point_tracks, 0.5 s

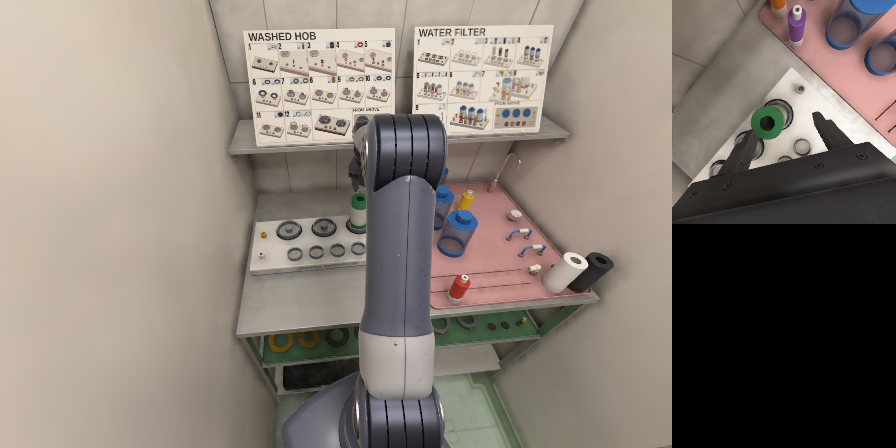R 106 -103 852, 12 50 85, 91 30 -30, 80. Base. Camera 738, 0 -71 -70
0: (368.1, 163.8, 0.749)
1: (353.9, 186.2, 0.867)
2: (384.0, 194.5, 0.837)
base: (0.000, 0.000, 0.000)

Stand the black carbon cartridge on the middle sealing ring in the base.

0: (411.2, 169.1, 0.708)
1: (394.6, 189.2, 0.832)
2: (425.6, 201.5, 0.790)
